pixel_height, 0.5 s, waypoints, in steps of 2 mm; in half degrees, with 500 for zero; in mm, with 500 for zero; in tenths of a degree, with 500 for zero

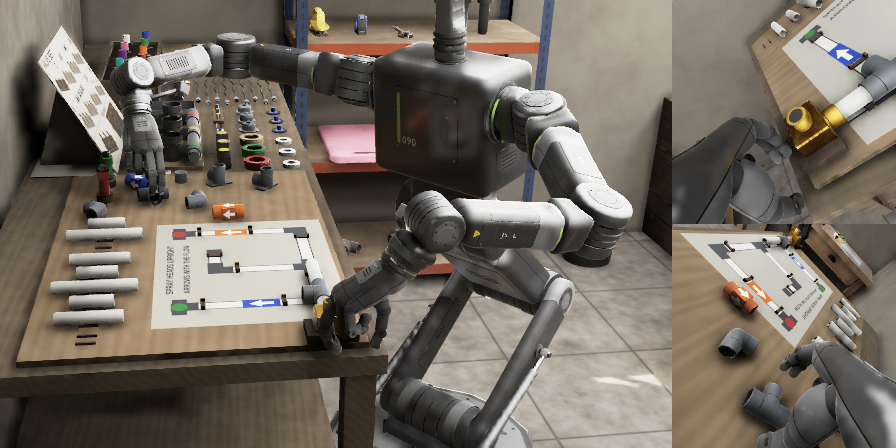R -364 653 1787, 0 100 0, 34 0 -94, 78, tips 15 0 125, 24 93 126, 6 93 125, -10 40 66, -21 39 60. L 46 685 1197, 0 100 -1, 99 0 15, 44, tips 15 -17 124, 24 -76 125, 7 -76 125, -10 -40 66, -21 -39 60. Base. Camera 1571, 1 38 92, 100 -2 0

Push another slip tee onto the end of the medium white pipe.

R152189449500500500473t500514500i500486500m500483500r500500500l500500500 L355340443500500500500t500499500i500500500r500500500l501501500 B500500500
